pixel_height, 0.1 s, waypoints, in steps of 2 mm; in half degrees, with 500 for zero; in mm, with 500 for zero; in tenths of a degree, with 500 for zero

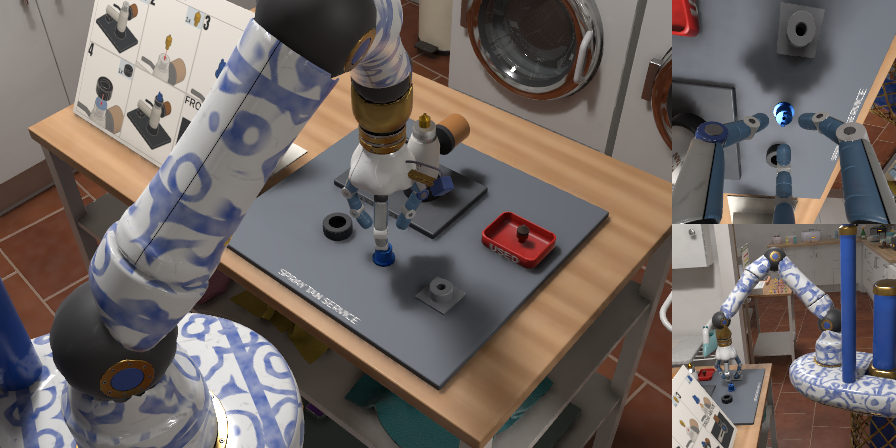R 27 775 828, 0 100 -1, -91 0 -41, 40, tips 0 -28 146, 24 14 146, -24 14 146. Base. Camera 1699, -3 68 73, 100 5 0

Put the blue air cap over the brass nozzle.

R382234455500500500499t500500500i500500500m500500500 B500500500
